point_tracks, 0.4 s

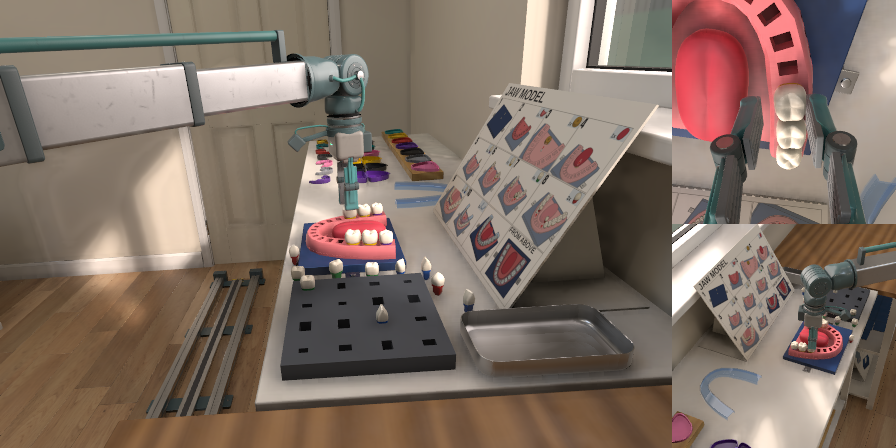R 24 -48 849, 6 93 35, -25 -33 91, 31. Base. Camera 338, -6 -93 -36
0: (344.1, 136.2, 0.806)
1: (350.9, 201.9, 0.826)
2: (343.7, 194.7, 0.872)
base: (0.000, 0.000, 0.000)

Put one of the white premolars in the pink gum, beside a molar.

0: (334.8, 141.0, 0.711)
1: (334.6, 215.5, 0.732)
2: (343.0, 205.8, 0.777)
